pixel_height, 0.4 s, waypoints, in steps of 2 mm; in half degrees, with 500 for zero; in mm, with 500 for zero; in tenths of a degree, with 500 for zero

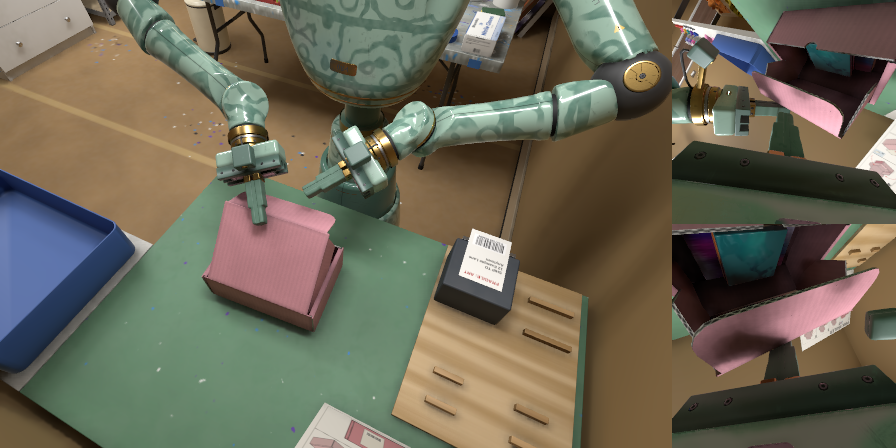R -123 477 355, 18 41 -89, 97 -23 8, 0. L -38 463 405, -87 34 -36, 46 30 -83, 0. Base. Camera 1474, 1 81 58, 100 -1 0

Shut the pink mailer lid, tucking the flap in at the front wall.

R260217495500498500500 L305208482500498500501 B500500500
